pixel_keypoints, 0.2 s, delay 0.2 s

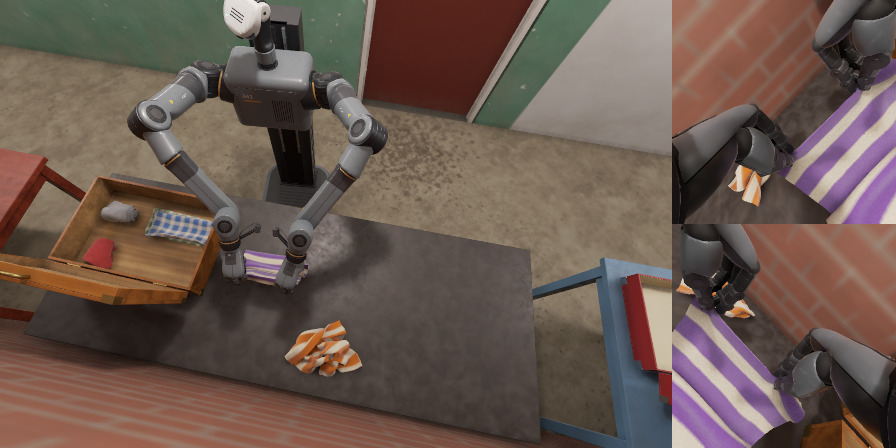R -319 177 1086, -4 48 88, 6 88 -47, 0, tips 17 39 124, 24 52 125, 6 52 125, -13 48 121. L -168 203 1077, -4 47 88, 37 -81 45, 0, tips 15 -39 124, 24 -54 126, 6 -52 126, -13 -48 121. Base. Camera 1999, 3 -39 -92

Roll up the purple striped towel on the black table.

R393556435401575438401584436t507543475i498473486m500487493r499501500 L444569434449588437447597435t508457475i498526486m500515492r500500500 B500500500
